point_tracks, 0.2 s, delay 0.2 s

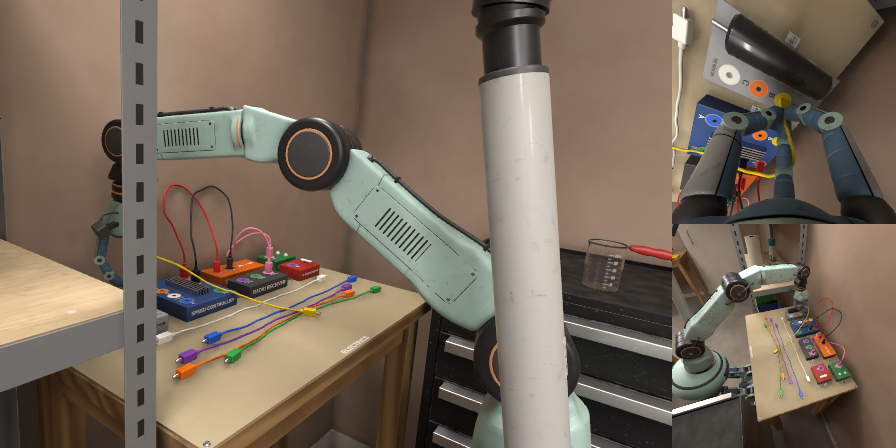R -387 101 820, -16 96 22, -83 -26 50, 2, tips 0 -9 145, 8 4 145, -8 5 145. Base. Camera 356, 8 -98 -19
0: (127.9, 214.8, 0.793)
1: (127.5, 279.9, 0.814)
2: (120.3, 276.1, 0.825)
3: (0.000, -0.009, 0.145)
4: (0.008, 0.004, 0.145)
5: (-0.008, 0.005, 0.145)
base: (0.000, 0.000, 0.000)

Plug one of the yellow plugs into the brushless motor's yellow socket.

0: (126.7, 224.9, 0.797)
1: (126.2, 289.4, 0.819)
2: (119.8, 285.9, 0.829)
3: (0.000, -0.004, 0.143)
4: (0.002, 0.001, 0.142)
5: (0.000, 0.000, 0.142)
